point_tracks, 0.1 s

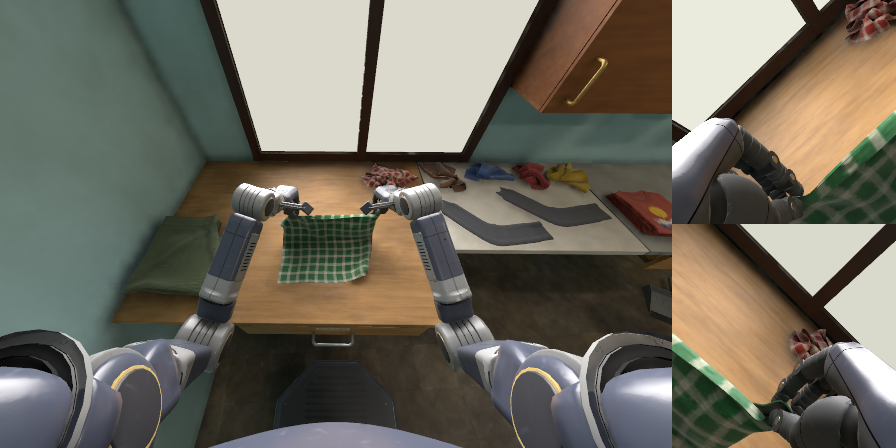R 136 -35 700, -2 51 86, -18 -85 50, 0, tips 18 51 122, 22 66 125, 3 60 125, -13 59 122, -28 61 109. L -131 -34 700, 2 51 86, -17 85 -50, 0, tips 16 -41 125, 22 -53 127, 6 -51 125, -13 -47 122, -28 -49 109. Base. Head 0 52. Camera 1429, 0 -62 -79
0: (386.7, 187.0, 0.597)
1: (379.2, 214.5, 0.695)
2: (377.5, 209.3, 0.705)
3: (0.018, 0.051, 0.122)
4: (0.022, 0.066, 0.125)
5: (0.003, 0.060, 0.125)
6: (-0.013, 0.059, 0.122)
7: (-0.028, 0.061, 0.109)
10: (284.7, 187.3, 0.596)
11: (292.2, 214.8, 0.695)
12: (293.8, 209.5, 0.705)
13: (0.016, -0.041, 0.125)
14: (0.022, -0.053, 0.127)
15: (0.006, -0.051, 0.125)
16: (-0.013, -0.047, 0.122)
17: (-0.028, -0.049, 0.109)
base: (0.000, 0.000, 0.000)
head: (0.001, 0.906)

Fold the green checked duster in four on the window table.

0: (385.6, 186.3, 0.614)
1: (378.6, 213.9, 0.711)
2: (376.9, 208.7, 0.721)
3: (0.020, 0.079, 0.104)
4: (0.021, 0.050, 0.119)
5: (0.004, 0.049, 0.120)
10: (286.4, 186.6, 0.613)
11: (293.0, 214.1, 0.710)
12: (294.7, 209.0, 0.720)
13: (0.020, -0.078, 0.104)
14: (0.019, -0.030, 0.115)
15: (0.005, -0.040, 0.120)
17: (-0.028, -0.050, 0.109)
